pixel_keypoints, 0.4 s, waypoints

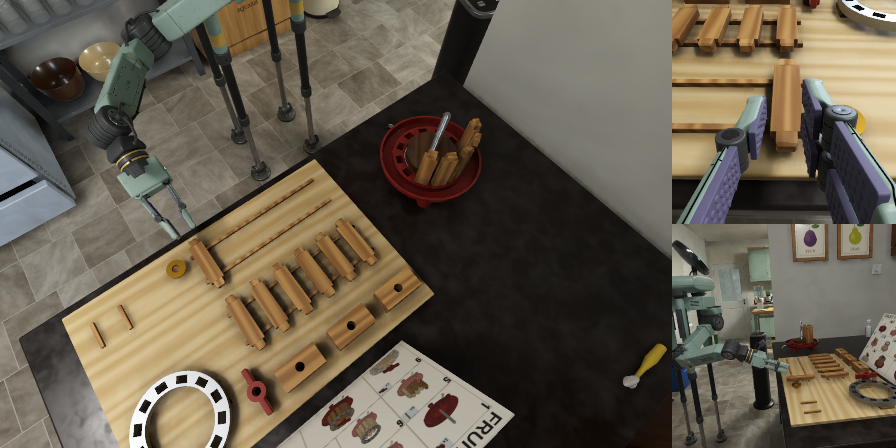R -328 5 767, 56 82 8, -79 56 -25, 25. Base. Camera 1551, 0 -41 -91

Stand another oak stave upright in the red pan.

R314436516356497515338515515 B500500500
